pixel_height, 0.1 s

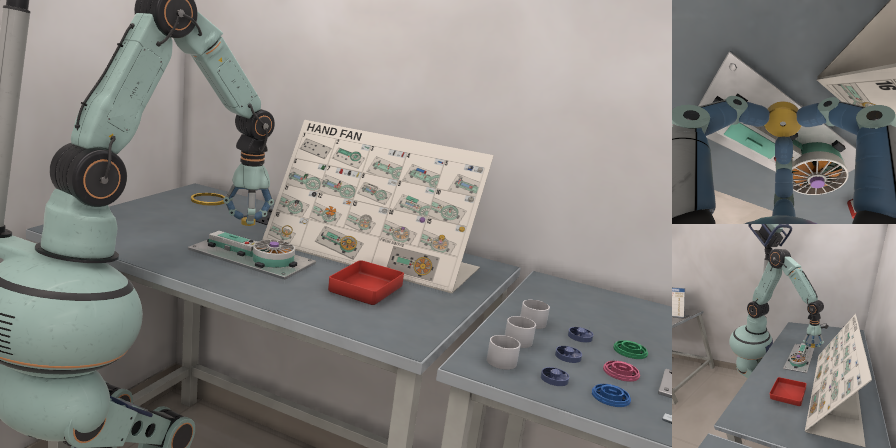R -168 584 1787, 0 100 1, 94 1 -34, 29, tips 0 -24 132, 19 11 133, -19 11 133. Base. Camera 646, 3 30 95, 100 -9 0

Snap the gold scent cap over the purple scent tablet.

R257224069499500501485t500503498i497497498m503499499 B500500500
